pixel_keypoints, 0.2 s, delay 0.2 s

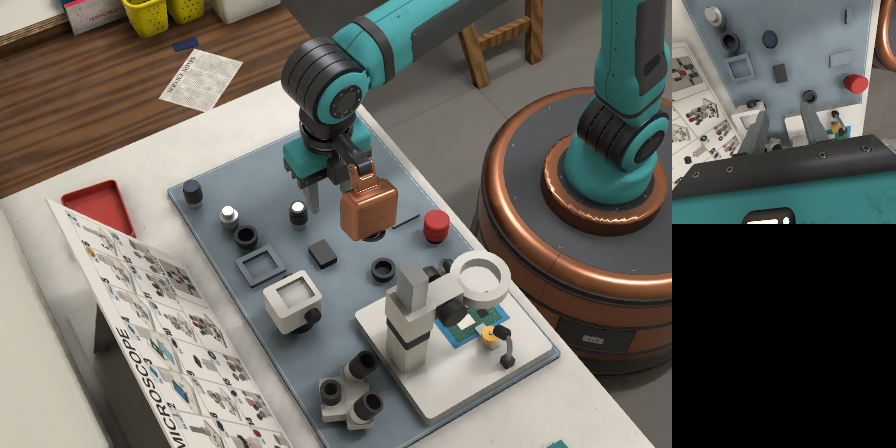R -9 -40 1267, 2 60 80, 86 -42 29, 44. Camera 1183, -2 -59 -80

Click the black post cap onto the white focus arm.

R481409559464501554504473555
